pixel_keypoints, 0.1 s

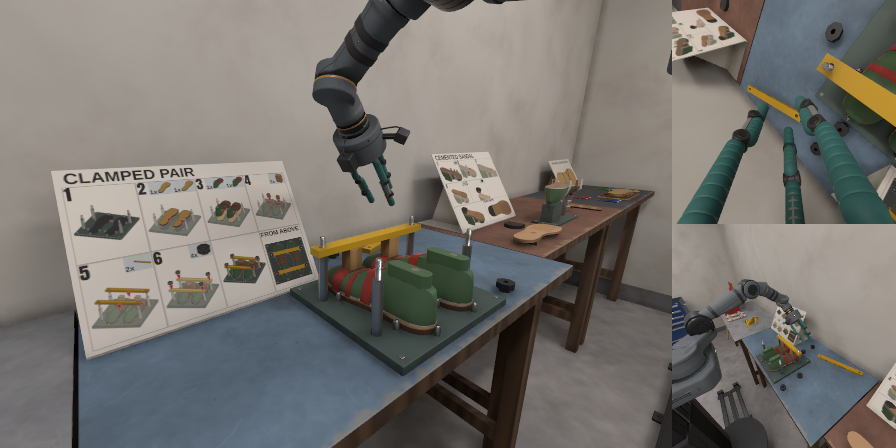R 116 -74 769, 39 60 70, 45 54 -71, 49. Base. Camera 311, 0 -97 -26

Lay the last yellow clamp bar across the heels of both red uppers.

R538404569540444564557463573 B500500500
